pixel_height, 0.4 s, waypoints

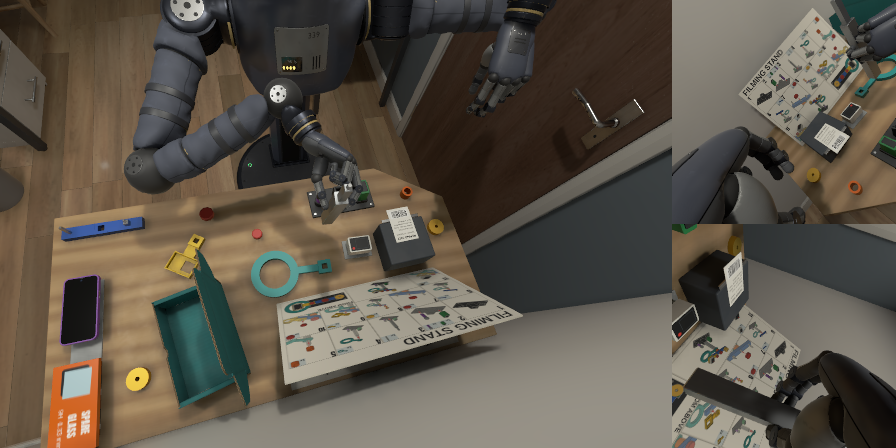R 66 548 259, 2 36 -93, 100 -3 1, 19, tips 15 29 124, 24 61 125, 6 64 124, -10 42 56, -22 42 51. L 339 452 464, 0 100 0, 11 0 99, 37, tips 15 -21 124, 24 -72 126, 6 -73 126, -10 -40 66, -21 -39 59. Base. Camera 784, 11 92 36, 99 -12 0

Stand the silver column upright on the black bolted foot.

R350169195482498492486t503528489i498484494m499487494r500500500l501500500 L474097333500500500501t500500500i500501500m500501500l499500500
